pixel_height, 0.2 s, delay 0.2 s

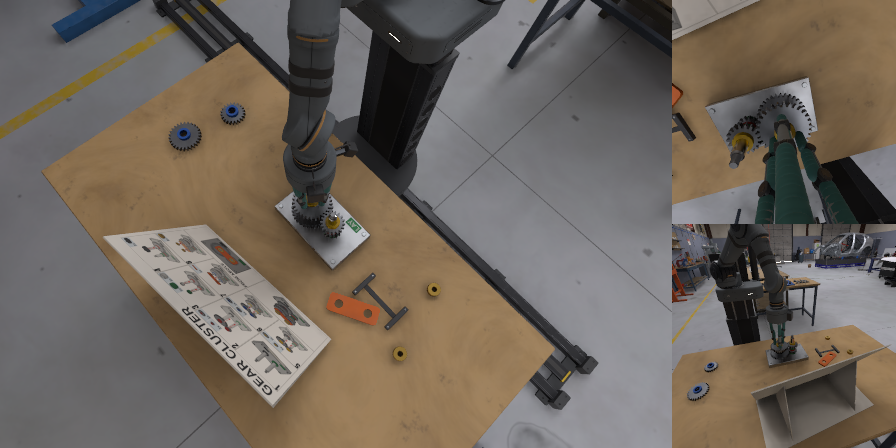R -27 851 357, 0 100 0, -94 0 34, 32. Base. Camera 953, 3 94 33, 100 -3 0

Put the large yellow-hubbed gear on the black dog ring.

R311197098500500500492 B500500500
